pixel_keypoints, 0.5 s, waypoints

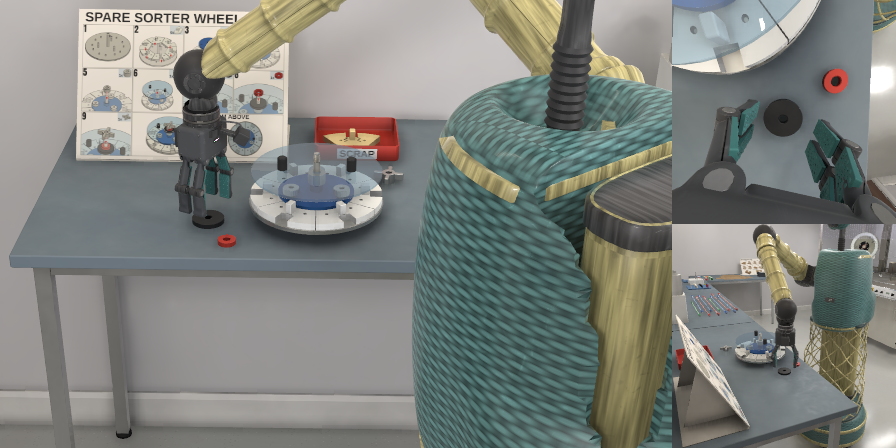R -232 -48 1996, -1 88 47, -46 42 -79, 72. Base. Camera 958, 2 -88 -47

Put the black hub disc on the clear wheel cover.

R369393507385468507358499507 B500500500
